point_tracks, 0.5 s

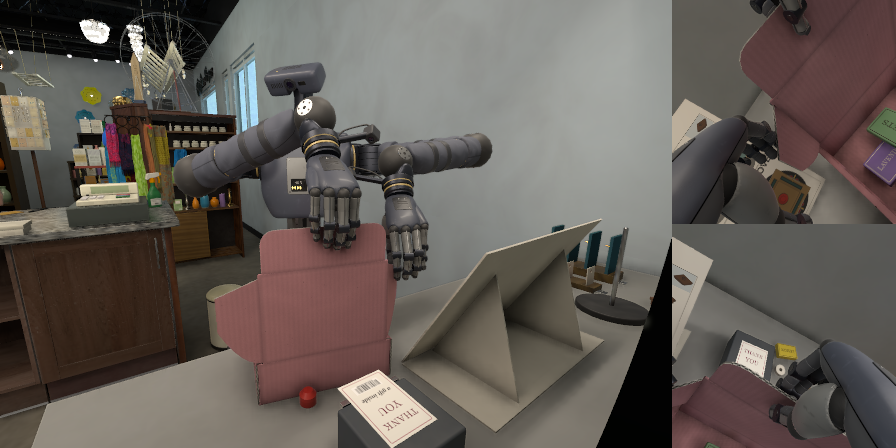R 11 25 512, 0 98 21, 31 20 -93, 0, tips 15 39 125, 21 51 124, 4 51 126, -12 52 122, -28 51 110. L 116 80 631, 1 98 21, -2 -21 98, 72, tips 15 -4 125, 20 -92 125, 4 -89 125, -12 -91 121, -27 -90 109. Base. Camera 1262, 0 -98 -21
0: (341.8, 162.1, 0.487)
1: (339.7, 237.5, 0.521)
2: (343.8, 240.5, 0.503)
3: (0.015, 0.039, 0.125)
4: (0.021, 0.051, 0.124)
5: (0.004, 0.051, 0.126)
6: (-0.012, 0.052, 0.122)
7: (-0.028, 0.051, 0.110)
10: (396.0, 203.1, 0.606)
11: (389.7, 256.5, 0.676)
12: (399.1, 272.2, 0.587)
13: (0.015, -0.004, 0.125)
14: (0.020, -0.092, 0.125)
15: (0.004, -0.089, 0.125)
16: (-0.012, -0.091, 0.121)
17: (-0.027, -0.090, 0.109)
base: (0.000, 0.000, 0.000)

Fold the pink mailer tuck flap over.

0: (341.9, 164.9, 0.487)
1: (339.9, 240.1, 0.521)
2: (344.0, 243.2, 0.503)
3: (0.018, 0.062, 0.116)
4: (0.020, 0.043, 0.121)
5: (0.005, 0.045, 0.123)
6: (-0.012, 0.048, 0.120)
7: (-0.027, 0.048, 0.109)
10: (378.4, 201.2, 0.610)
11: (374.1, 254.6, 0.679)
12: (380.5, 269.5, 0.592)
14: (0.022, -0.086, 0.125)
15: (0.004, -0.090, 0.126)
16: (-0.012, -0.090, 0.121)
17: (-0.027, -0.093, 0.107)
